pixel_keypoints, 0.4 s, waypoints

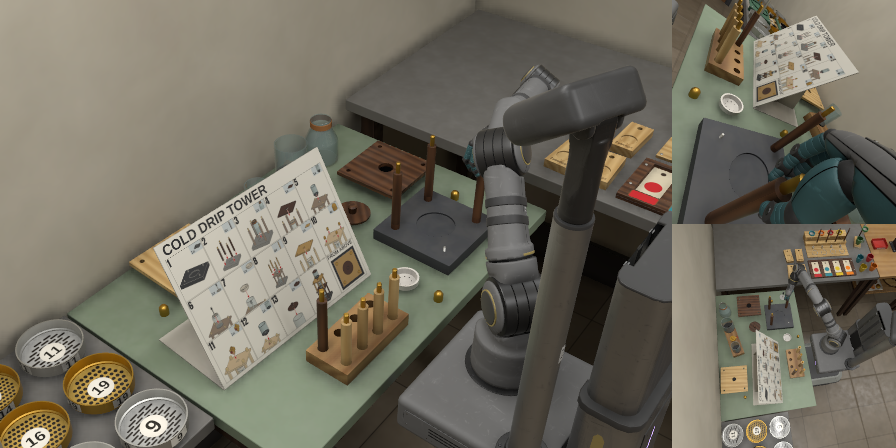R 314 -117 1822, 1 77 63, -98 13 -15, 16, tips 12 24 104, 20 53 105, 6 53 105. Base. Camera 1237, -1 -77 -63

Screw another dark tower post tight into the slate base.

R649346500648420496640415504t505535482i497482492m499482491 B500500500
